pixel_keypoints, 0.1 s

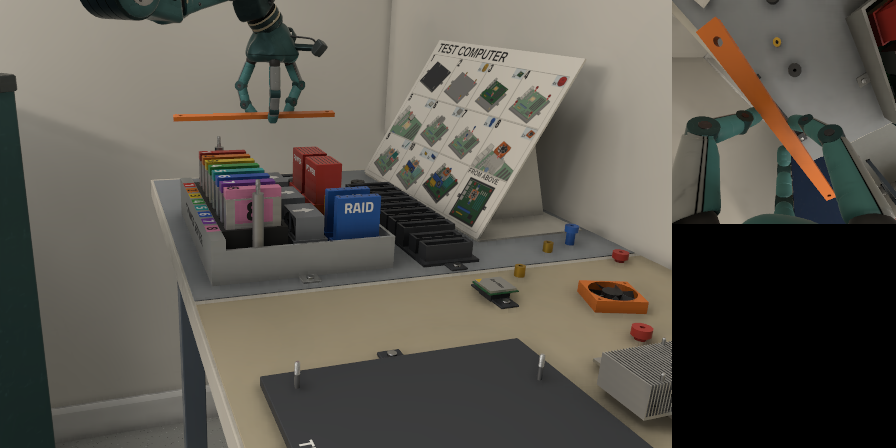R -119 -207 1241, -3 95 31, -73 19 -65, 42, tips 0 -37 152, 12 7 155, -32 18 152. Base. Camera 331, 3 -95 -32

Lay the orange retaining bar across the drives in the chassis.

R432225457444328452420330465t500501500i491495496m505497499 B500500500
